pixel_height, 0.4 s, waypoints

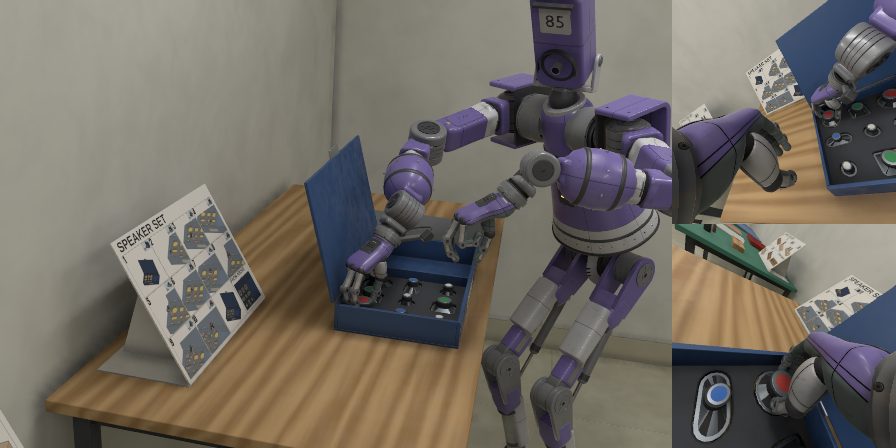R 92 716 1586, -7 100 -5, -78 -8 -62, 38, tips 15 21 124, 24 74 125, 6 74 125, -10 43 56. L 285 555 1468, -9 100 -1, 99 9 9, 30, tips 15 -25 124, 24 -69 125, 6 -70 125, -10 -40 66. Base. Camera 771, 1 32 95, 100 -4 0

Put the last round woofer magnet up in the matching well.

R362303046500500500485t502519496i499491499m500491498r500500500 L466254217500500500501t500500500i500500500m500499500r500500500 B500500500
